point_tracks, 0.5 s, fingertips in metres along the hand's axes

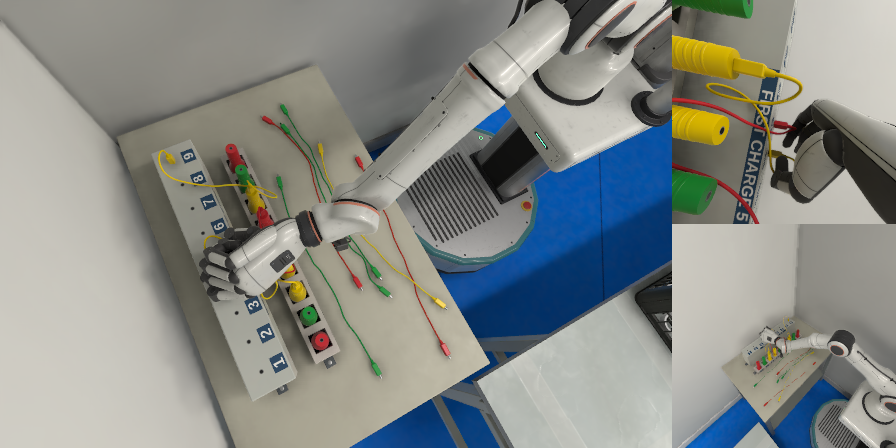R -237 61 717, -90 -14 42, -34 82 -45, 8, tips 25 46 154, 25 88 156, 9 61 103, -14 57 92, -31 56 81. Base. Camera 891, 7 -31 -95
0: (261.2, 267.5, 0.666)
1: (212.9, 249.1, 0.723)
2: (205.7, 261.7, 0.711)
3 thumb: (0.025, 0.046, 0.154)
4 index: (0.025, 0.088, 0.156)
5 middle: (0.009, 0.061, 0.103)
6 ring: (-0.014, 0.057, 0.092)
7 little: (-0.031, 0.056, 0.081)
base: (0.000, 0.000, 0.000)

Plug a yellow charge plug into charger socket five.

0: (276.7, 263.0, 0.634)
1: (228.6, 245.9, 0.700)
2: (220.7, 258.5, 0.686)
3 thumb: (0.025, 0.045, 0.155)
4 index: (0.024, 0.088, 0.156)
5 middle: (0.009, 0.062, 0.106)
6 ring: (-0.014, 0.057, 0.093)
7 little: (-0.030, 0.056, 0.084)
base: (0.000, 0.000, -0.001)
